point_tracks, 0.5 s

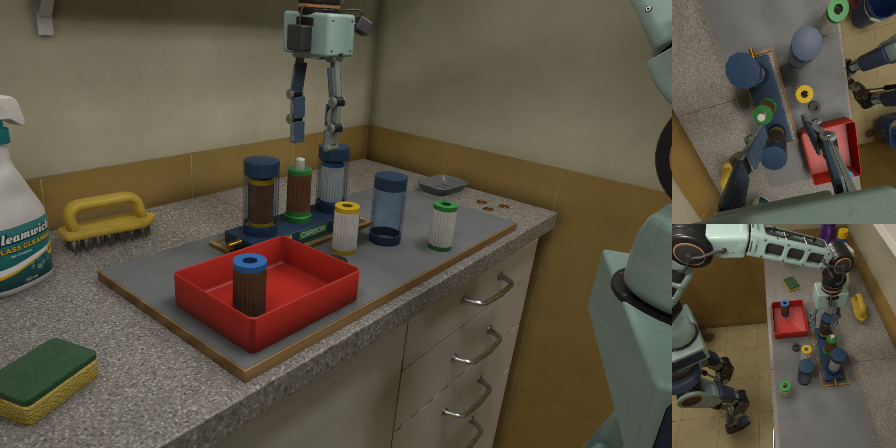R -36 -146 882, -6 93 36, 75 28 -60, 62. Base. Camera 1268, 7 -93 -36
0: (316.2, 54.9, 0.839)
1: (294.7, 128.0, 0.907)
2: (331.7, 137.2, 0.858)
base: (0.000, 0.000, 0.000)

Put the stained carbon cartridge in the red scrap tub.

0: (302.1, 86.9, 0.894)
1: (282.9, 153.5, 0.962)
2: (316.9, 163.7, 0.913)
